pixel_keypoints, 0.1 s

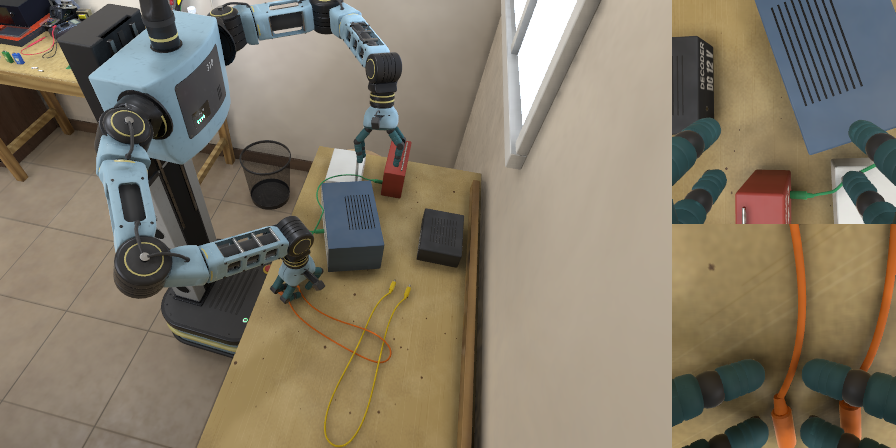R -95 167 1094, -2 64 77, -71 53 -46, 18, tips 19 -17 109, 19 17 109, -19 17 109, -19 -17 109. L 112 -172 1109, 1 87 50, -96 -13 23, 77, tips 18 47 131, 19 -46 132, -19 -46 132, -19 47 131. Base. Camera 946, 2 -64 -77

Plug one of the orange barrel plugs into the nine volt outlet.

R460559506466594504457604507t500500500i500500500m500500499r500500500 L544330500526397499560402501i500500500m500500500r500499500 B500500500
